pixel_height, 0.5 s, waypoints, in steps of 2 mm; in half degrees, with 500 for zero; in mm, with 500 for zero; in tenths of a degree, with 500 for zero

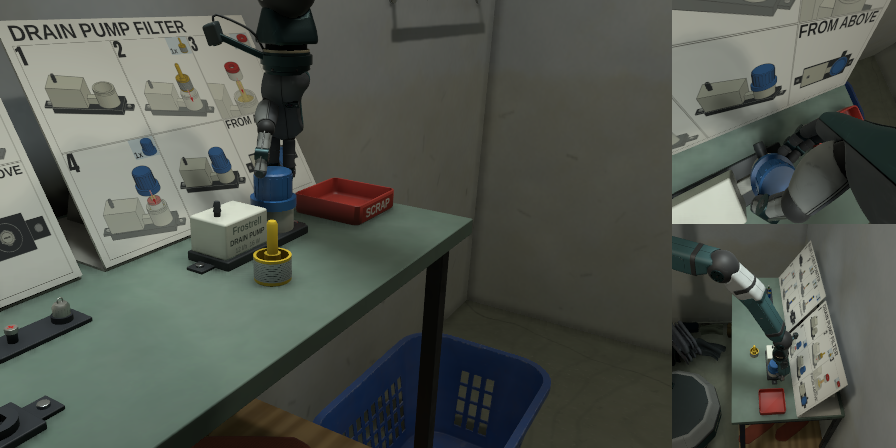R -80 227 808, -8 80 -60, 11 60 79, 56, tips 20 12 124, 21 82 125, 4 84 125. Base. Camera 1122, 1 33 94, 100 -2 0

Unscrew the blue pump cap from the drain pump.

R268180446500380500485t491520497i501491499m500493499 B500500500
